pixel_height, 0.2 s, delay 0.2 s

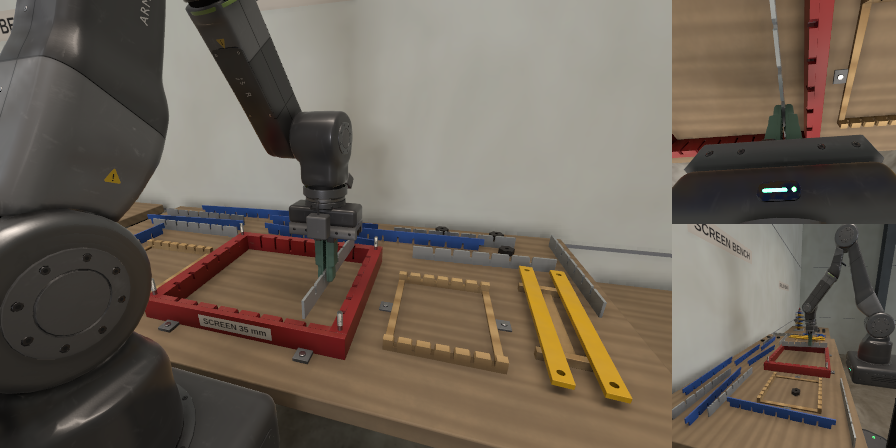R -22 275 482, -1 100 -4, 95 0 -30, 4. Base. Camera 345, -1 36 93, 100 2 0

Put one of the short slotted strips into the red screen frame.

R327274063501500499496 B500500500
